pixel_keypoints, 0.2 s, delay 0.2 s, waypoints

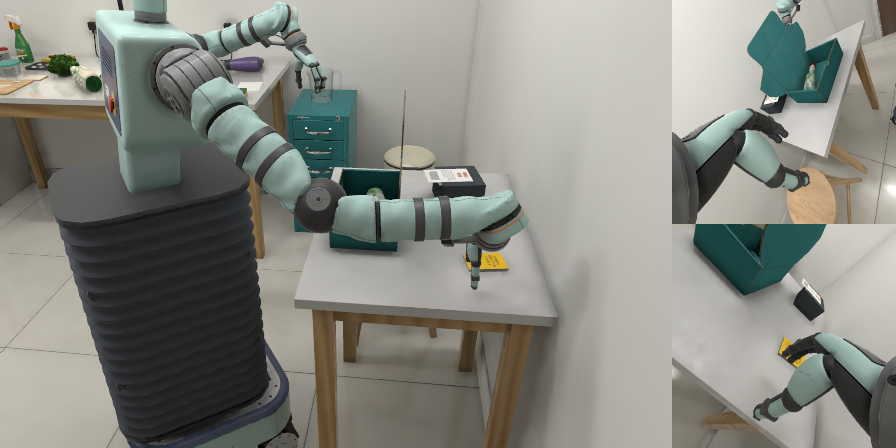R 265 89 1030, 1 86 51, 15 -51 85, 73, tips 13 -4 104, 18 83 105, 4 82 105. L -78 -393 1529, 2 86 51, -78 -31 54, 54, tips 13 -6 104, 17 -73 106, 4 -73 105. Base. Camera 1420, -1 -86 -51

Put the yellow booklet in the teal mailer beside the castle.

R642486500637588500633546500t500500500i500500501 L470230500462291502483298499t500501500i500500500m499500501 B524489582
